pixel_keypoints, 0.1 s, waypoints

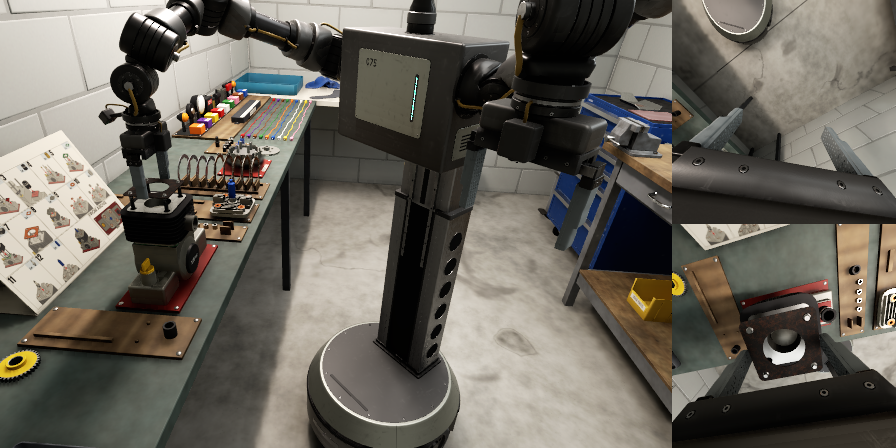R -388 -88 890, -5 87 49, 6 -48 87, 96. L 204 -10 480, -5 87 49, 65 40 -65, 110. Base. Camera 1442, 5 -87 -49

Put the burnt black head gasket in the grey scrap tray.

R307348494306446497329417492 L705329498 B500500500
